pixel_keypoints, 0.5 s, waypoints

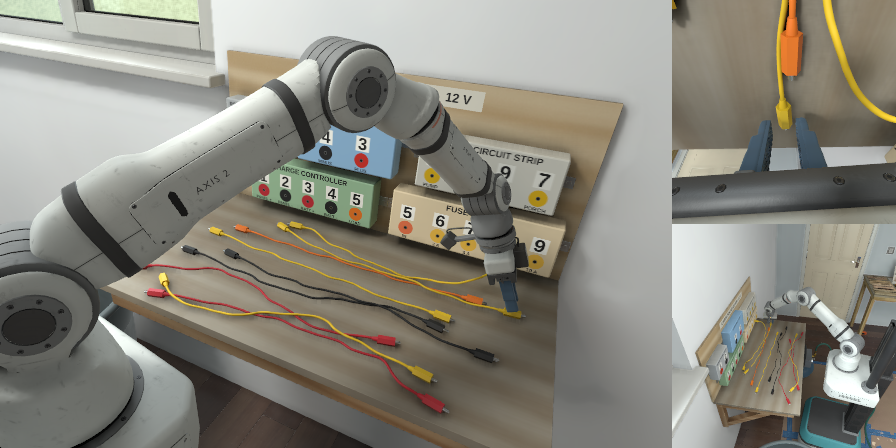R 337 147 838, 33 89 32, 34 -43 84, 24. Camera 547, 6 -88 -48

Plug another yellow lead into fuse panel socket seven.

R660545511
